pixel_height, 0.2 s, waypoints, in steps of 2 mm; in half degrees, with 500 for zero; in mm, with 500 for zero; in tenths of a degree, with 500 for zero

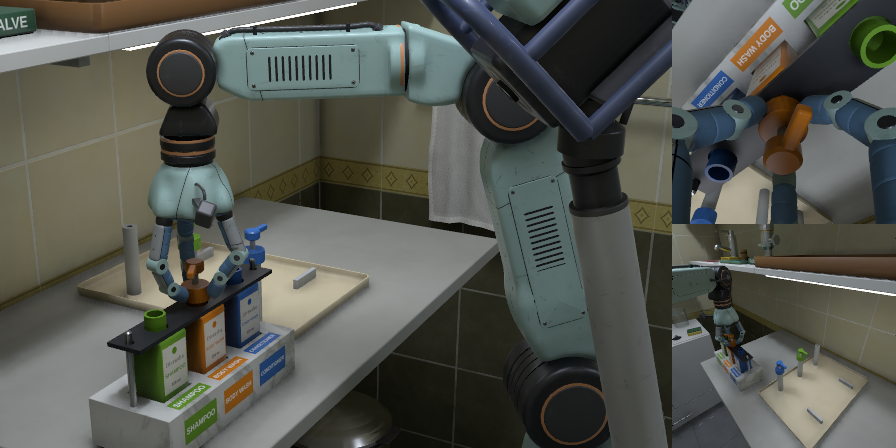R -161 421 1016, 0 100 1, -98 0 20, 28, tips 0 -22 145, 18 10 145, -20 12 145. Base. Camera 1428, 0 32 95, 100 0 0

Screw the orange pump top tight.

R194287502501553500485t500504498i493497498m506494498 B500500500
